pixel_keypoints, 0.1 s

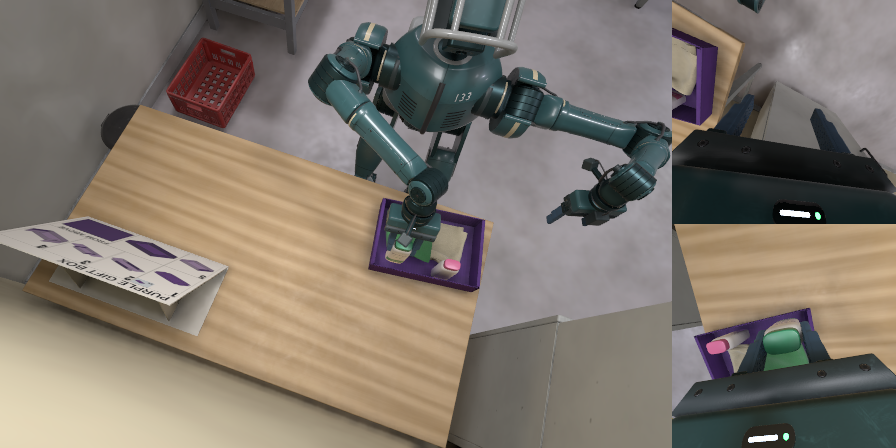R 156 56 938, -12 61 78, -97 -23 4, 45. L 580 -11 987, -6 35 93, 100 6 4, 80. Base. Camera 1883, 5 -35 -94

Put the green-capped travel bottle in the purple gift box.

R589489508587539507563532507 L763463500 B500500500
